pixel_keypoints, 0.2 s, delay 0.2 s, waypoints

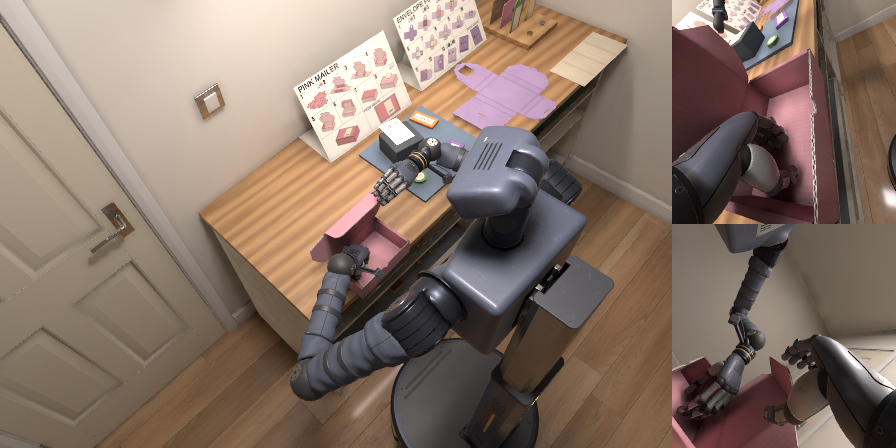R 143 -71 1456, -69 69 21, -19 10 -98, 72, tips 15 3 124, 21 90 125, 4 91 125, -13 91 122, -27 91 108. L 79 141 1543, 10 55 83, -30 81 -51, 37, tips 15 -25 123, 21 -78 125, 4 -76 125, -13 -77 122, -27 -79 109. Base. Camera 2184, -11 -57 -82

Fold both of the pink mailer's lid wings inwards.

R578402502557451508547450507t500501500i500500500m500500500r500500500l500500500 L522542507522585504528558508t500506502i500499500m500501500r500500500l500500500 B499500500
